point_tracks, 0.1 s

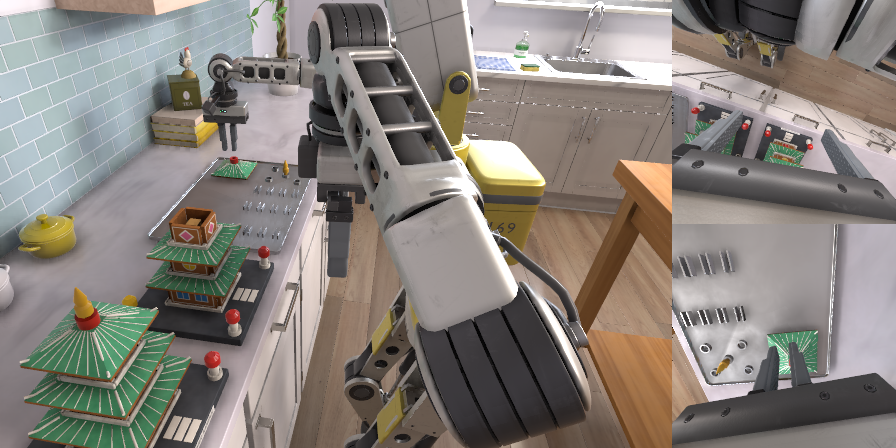R -295 -217 1189, -4 84 55, -100 -4 -1, 15. L 3 11 498, -4 83 55, -2 55 -83, 110. Base. Camera 1516, 4 -83 -55
0: (224.0, 102.0, 1.123)
1: (234.9, 145.1, 1.189)
2: (222.2, 144.6, 1.189)
10: (342.5, 134.4, 0.432)
11: (336.5, 267.9, 0.444)
12: (337.8, 203.5, 0.552)
base: (0.000, 0.000, 0.000)

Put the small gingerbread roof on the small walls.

0: (226.8, 103.0, 1.176)
1: (236.9, 144.5, 1.240)
2: (225.2, 143.5, 1.243)
10: (342.3, 134.5, 0.432)
11: (336.3, 268.0, 0.444)
12: (337.7, 203.6, 0.552)
